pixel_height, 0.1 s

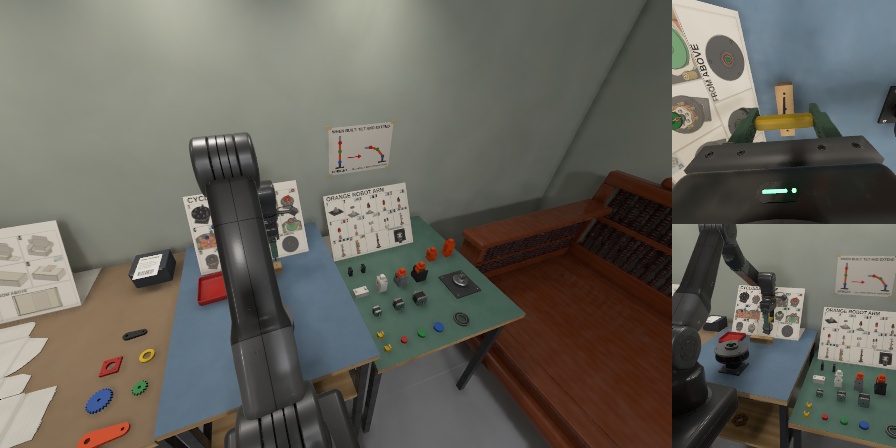R -227 620 716, 0 100 0, 33 0 -94, 71. Base. Camera 740, 0 58 81, 100 0 0

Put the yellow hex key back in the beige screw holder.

R273247117500500500490 B500500500
